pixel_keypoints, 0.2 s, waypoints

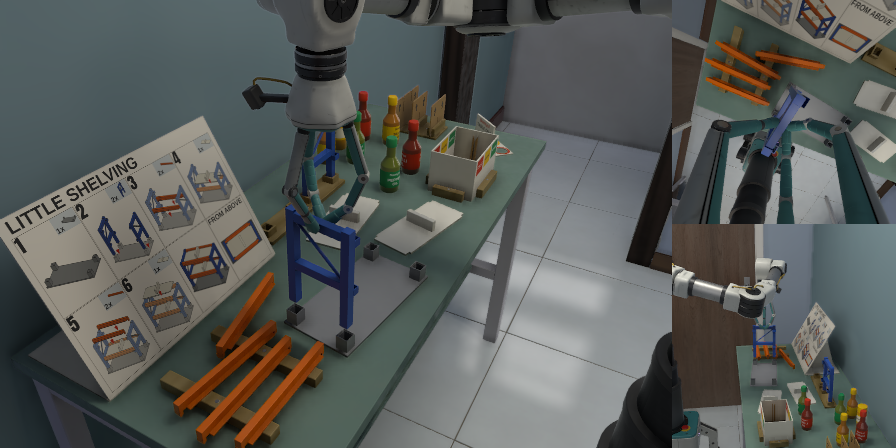R -20 -3 796, -1 85 53, 60 -42 68, 7, tips 0 -14 198, 4 7 196, -4 7 196. Base. Camera 636, 0 -84 -55

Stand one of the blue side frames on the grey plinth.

R482389510473520503493499517t500526490i477483487m523483487 B500500500
